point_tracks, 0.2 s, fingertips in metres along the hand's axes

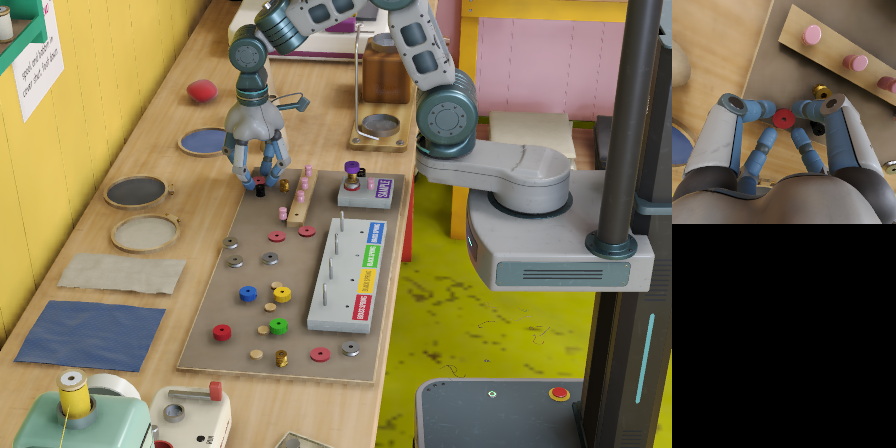R -151 -95 2149, 1 85 53, -45 48 -75, 36, tips 0 -28 158, 28 0 158, 0 27 158, -27 0 158. Base. Camera 1096, -1 -84 -54
0: (253.1, 117.7, 2.085)
1: (263.7, 167.2, 2.170)
2: (248.9, 180.4, 2.128)
3 thumb: (0.000, -0.028, 0.158)
4 index: (0.028, 0.000, 0.158)
5 middle: (0.000, 0.027, 0.158)
6 ring: (-0.027, 0.000, 0.158)
base: (0.000, 0.000, 0.000)

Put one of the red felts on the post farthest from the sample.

0: (253.0, 116.8, 2.084)
1: (262.5, 167.4, 2.166)
2: (250.1, 178.4, 2.130)
3 thumb: (0.000, -0.023, 0.158)
4 index: (0.023, 0.000, 0.158)
5 middle: (0.000, 0.022, 0.158)
6 ring: (-0.021, 0.000, 0.158)
